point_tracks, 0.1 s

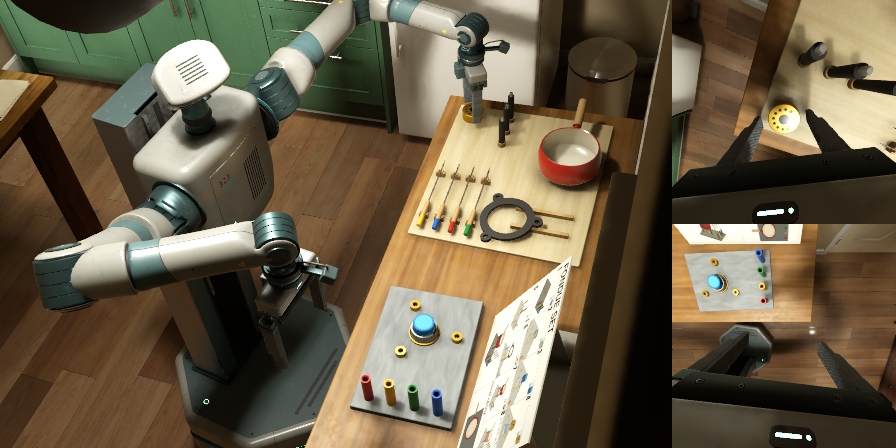R -63 196 1528, 13 66 74, -48 69 -54, 128. L 378 -320 2325, 13 67 74, 16 72 -68, 80. Base. Camera 1588, -13 -66 -74
0: (289.1, 291.0, 1.440)
1: (320.0, 300.7, 1.568)
2: (279.2, 362.7, 1.488)
10: (471.1, 72.6, 2.237)
11: (476.4, 118.7, 2.291)
12: (466.8, 96.0, 2.359)
base: (0.000, 0.000, 0.000)

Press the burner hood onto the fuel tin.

0: (289.0, 290.9, 1.440)
1: (319.9, 300.7, 1.569)
2: (279.1, 362.6, 1.489)
10: (471.2, 75.5, 2.243)
11: (476.5, 121.4, 2.297)
12: (466.9, 98.6, 2.365)
base: (0.000, 0.000, -0.001)
